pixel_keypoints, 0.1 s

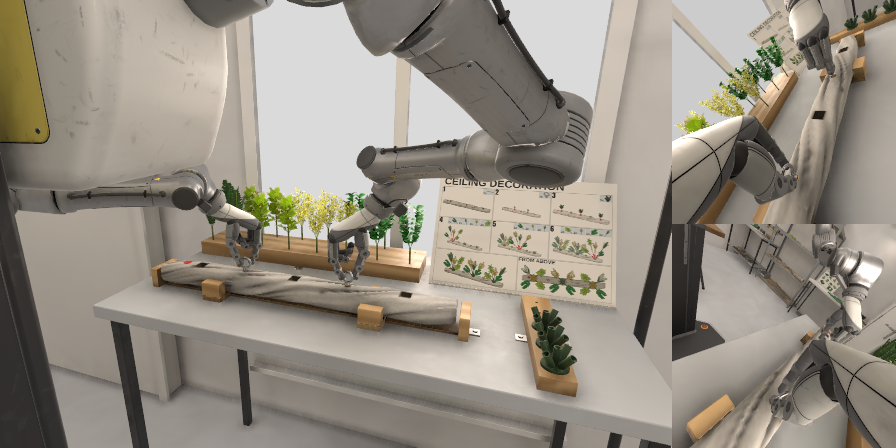R 26 109 871, 2 96 27, -100 1 3, 3, tips 16 36 134, 17 64 136, 7 47 80, -11 43 71. L -218 86 954, -1 96 28, -85 14 -51, 2, tips 16 -38 134, 17 -65 136, 7 -47 80, -11 -44 72. Base. Camera 397, 0 -96 -27

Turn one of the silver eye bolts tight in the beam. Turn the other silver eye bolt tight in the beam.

R510495499514574495508572503t500501500i499500500m500500499r500500500 L406479501403551505415550495t500501501i500501500m500500501r500500500 B500500500
